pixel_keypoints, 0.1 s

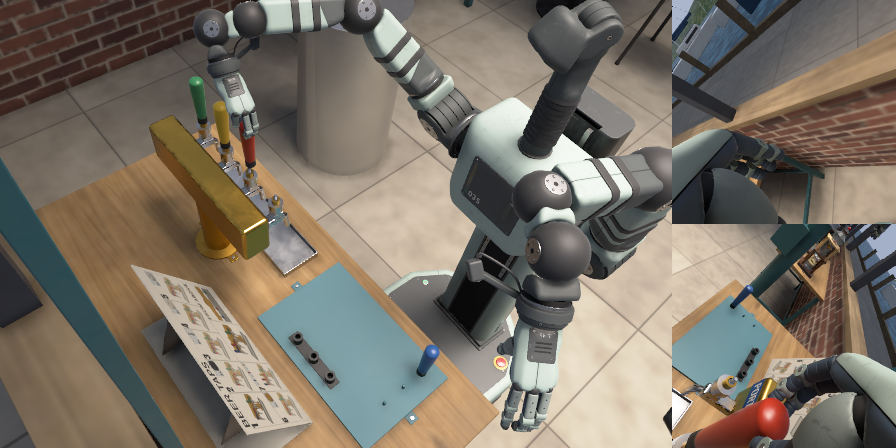R -189 -204 1149, -7 57 82, 47 74 -48, 25, tips 12 21 104, 20 59 105, 5 57 105, -9 36 47. L 224 211 722, -7 58 81, 8 -81 59, 81, tips 13 10 103, 18 -89 104, 3 -89 105, -11 -90 102. Base. Camera 1237, 7 -58 -81

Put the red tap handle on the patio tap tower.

R404289501406349498411363504t501509498i499494499m500497499r500500501 L702684500 B500500500
